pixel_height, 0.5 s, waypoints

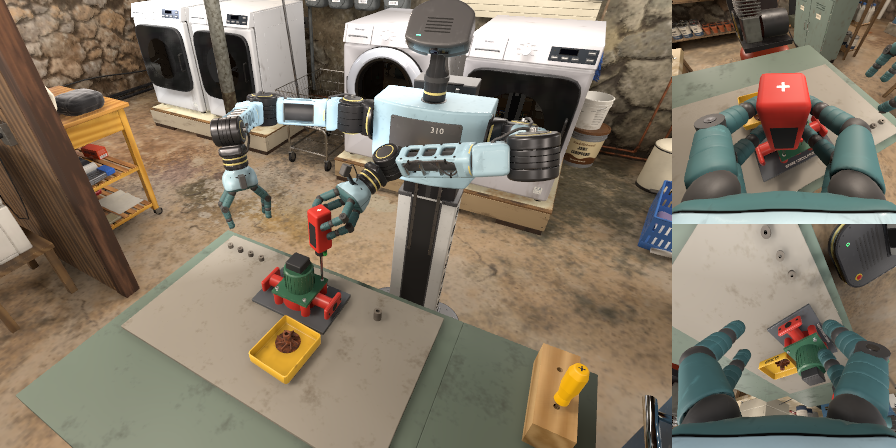R -239 575 804, 9 98 -19, 91 -1 42, 80, tips 19 -48 131, 19 48 131, -19 48 131, -19 -48 132. L -41 526 698, -73 44 -52, -58 0 82, 35, tips 20 25 130, 19 -26 131, -19 -25 131, -19 25 131. Base. Camera 766, -1 60 80, 100 2 0

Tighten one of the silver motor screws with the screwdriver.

R247215191t500500500i500500500m500501500r500500500 L321224239501494499485t499469486i499546473m499545474r499455473 B500500500
